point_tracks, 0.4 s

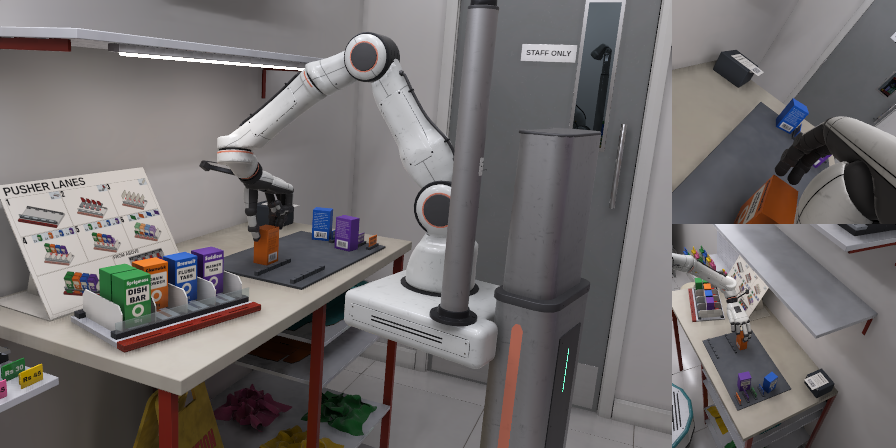R -193 10 1755, 4 93 38, 47 -35 81, 74, tips 22 19 176, 34 114 178, 9 115 178, -14 57 93, -30 55 84. Base. Camera 513, 5 -97 -22
0: (262.1, 185.8, 1.710)
1: (255.8, 232.9, 1.717)
2: (274.8, 220.9, 1.793)
3: (0.022, 0.019, 0.176)
4: (0.034, 0.114, 0.178)
5: (0.009, 0.115, 0.178)
6: (-0.014, 0.057, 0.093)
7: (-0.030, 0.055, 0.084)
base: (0.000, 0.000, 0.000)

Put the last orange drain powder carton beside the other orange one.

0: (262.2, 189.4, 1.713)
1: (255.7, 236.4, 1.719)
2: (274.8, 224.4, 1.796)
3: (0.022, 0.018, 0.176)
